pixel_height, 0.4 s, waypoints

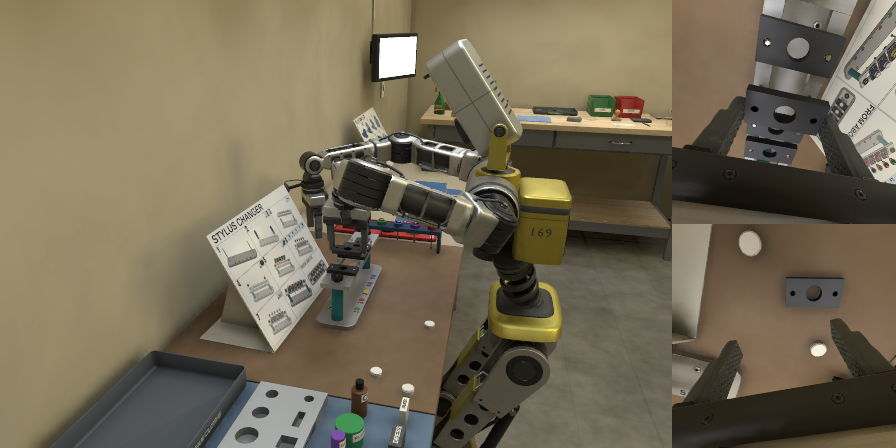R -65 610 1594, 3 100 1, -29 0 96, 89. L 32 544 1297, 4 99 16, -96 0 26, 73. Base. Camera 707, 0 35 94, 100 0 0

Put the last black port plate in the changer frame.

R306233063499526503500 L347248155501500500490 B500500500
